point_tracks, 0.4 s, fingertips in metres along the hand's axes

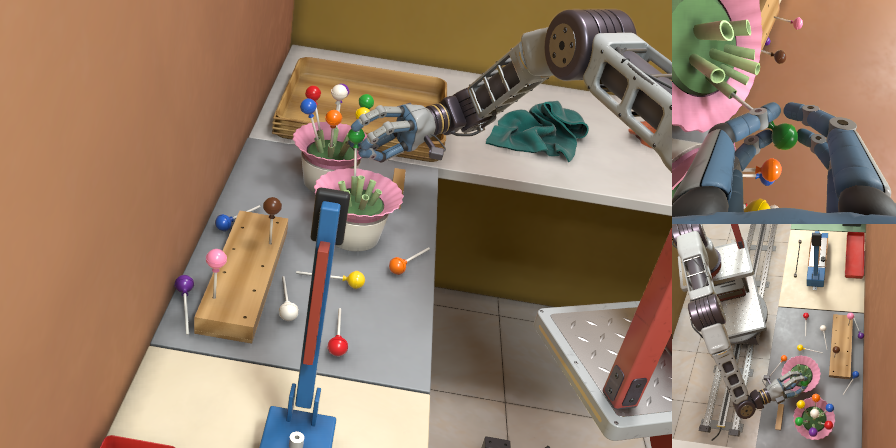R 48 -157 1511, -90 29 -33, 11 -57 -82, 2, tips 18 -11 144, 18 8 142, -18 22 147, -18 -20 146. Base. Camera 896, 11 -82 -56
0: (415.2, 124.4, 1.550)
1: (359.6, 144.1, 1.520)
2: (361.2, 136.5, 1.502)
3 thumb: (0.018, -0.011, 0.144)
4 index: (0.018, 0.008, 0.142)
5 middle: (-0.018, 0.022, 0.147)
6 ring: (-0.018, -0.020, 0.146)
base: (0.000, 0.000, 0.000)

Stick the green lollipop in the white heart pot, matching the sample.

0: (415.5, 123.3, 1.549)
1: (359.1, 146.8, 1.528)
2: (362.4, 131.4, 1.491)
3 thumb: (0.018, -0.024, 0.146)
4 index: (0.018, 0.023, 0.146)
5 middle: (-0.018, 0.023, 0.146)
6 ring: (-0.018, -0.023, 0.146)
